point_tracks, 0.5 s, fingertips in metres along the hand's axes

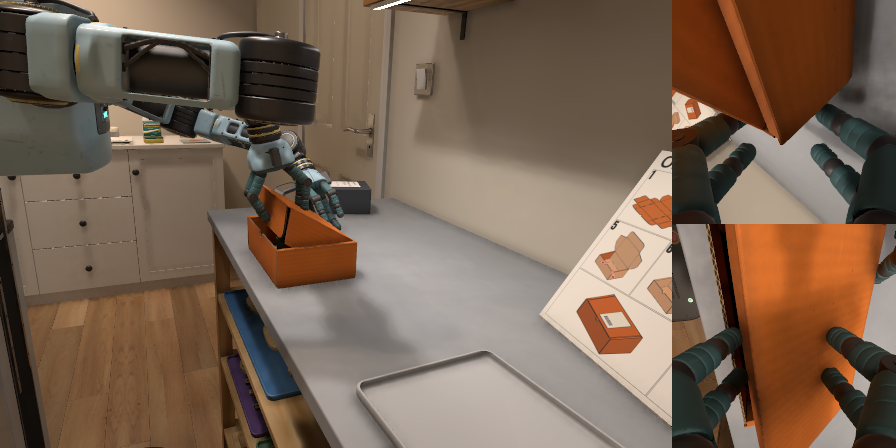R -105 -32 884, 18 92 35, 91 -29 30, 62, tips 18 -38 131, 19 40 131, -19 39 131, -19 -38 131. L -12 -5 1024, 45 81 -37, -8 45 89, 45, tips 19 31 131, 19 -30 131, -19 -31 131, -19 31 131. Base. Camera 335, 3 -96 -28
0: (267.0, 146.2, 0.842)
1: (261.0, 212.7, 0.872)
2: (300.8, 200.9, 0.896)
3 thumb: (0.018, -0.038, 0.131)
4 index: (0.019, 0.040, 0.131)
5 middle: (-0.019, 0.039, 0.131)
6 ring: (-0.019, -0.038, 0.131)
10: (306.7, 179.4, 1.068)
11: (328.6, 227.2, 1.053)
12: (330.7, 214.1, 0.995)
13 thumb: (0.019, 0.031, 0.131)
14 index: (0.019, -0.030, 0.131)
15 middle: (-0.019, -0.031, 0.131)
16 ring: (-0.019, 0.031, 0.131)
base: (0.000, 0.000, 0.000)

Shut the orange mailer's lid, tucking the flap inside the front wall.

0: (262.6, 154.4, 0.843)
1: (256.4, 219.9, 0.873)
2: (294.0, 209.5, 0.897)
3 thumb: (0.018, -0.036, 0.131)
4 index: (0.019, 0.037, 0.131)
5 middle: (-0.019, 0.036, 0.131)
6 ring: (-0.019, -0.034, 0.131)
10: (306.4, 179.2, 1.068)
11: (328.2, 227.3, 1.054)
12: (330.2, 213.8, 0.994)
14 index: (0.019, -0.032, 0.131)
15 middle: (-0.019, -0.032, 0.131)
